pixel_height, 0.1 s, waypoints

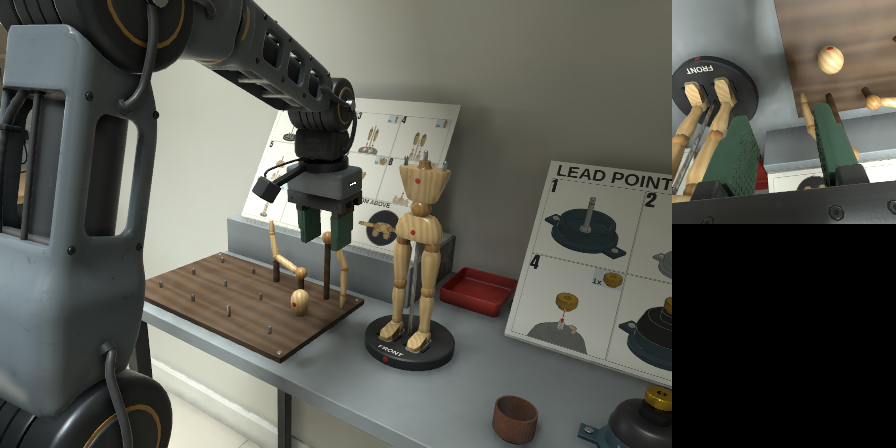R -7 230 661, 5 100 7, -81 0 58, 45. Base. Camera 387, 1 31 95, 100 -3 0

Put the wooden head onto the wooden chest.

R299272079500498501500 B500500500
